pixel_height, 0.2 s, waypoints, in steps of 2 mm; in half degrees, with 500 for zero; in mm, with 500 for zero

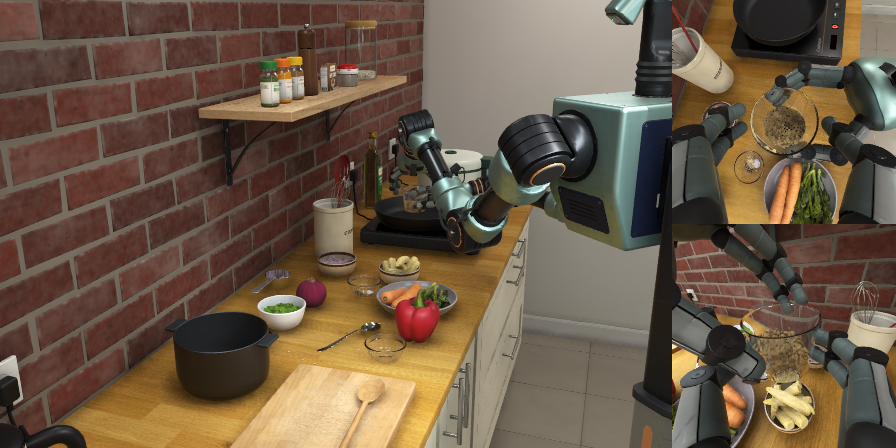R 206 487 1784, -99 14 -8, -8 0 100, 57, tips 0 -38 146, 12 37 147, -12 35 147. L 202 453 1778, 7 81 58, 96 10 -26, 84, tips 0 51 145, 12 -49 146, -12 -50 147. Camera 1615, -1 29 96, 100 2 0

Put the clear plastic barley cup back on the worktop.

R415201564501500500486t500514498i500489498m500488498 L414192576501500500495t500496500i500504500m500503500
